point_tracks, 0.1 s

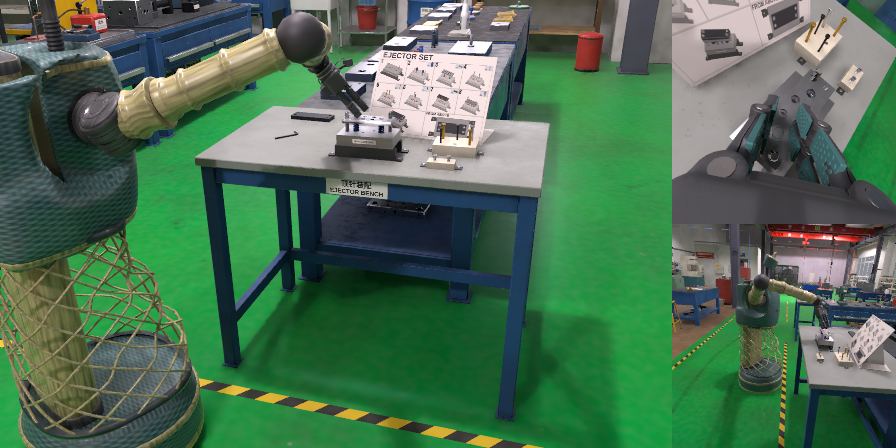R 71 -371 2092, 65 64 40, 14 42 -90, 26. Base. Camera 706, -3 -90 -42
0: (332.7, 79.1, 2.044)
1: (356.1, 104.7, 2.113)
2: (358.6, 108.4, 2.072)
base: (0.000, 0.000, 0.000)

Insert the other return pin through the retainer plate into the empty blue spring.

0: (332.7, 77.9, 2.043)
1: (356.1, 103.6, 2.112)
2: (358.6, 107.2, 2.071)
